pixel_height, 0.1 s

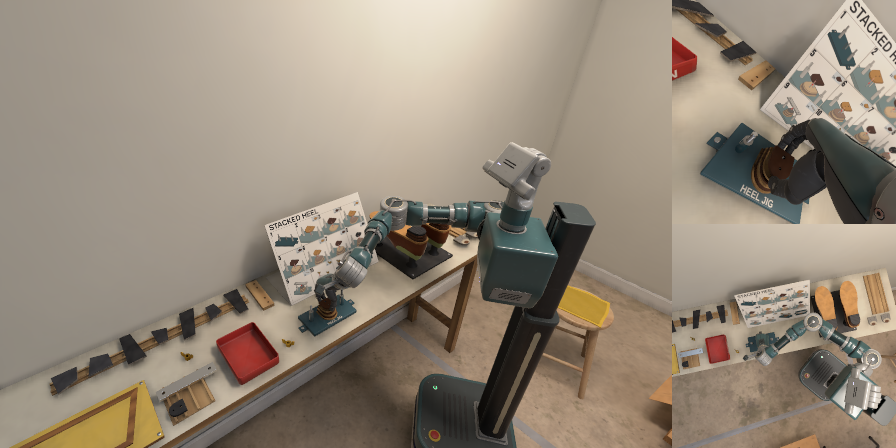R -21 879 901, 1 100 0, -61 0 79, 39, tips 15 19 124, 24 73 125, 6 73 125, -10 43 56, -22 42 51. Base. Camera 937, 1 53 85, 100 -1 0

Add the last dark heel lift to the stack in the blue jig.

R326302058500500500485t500506499i500497499m500497499r500500500l500500500 B500500500
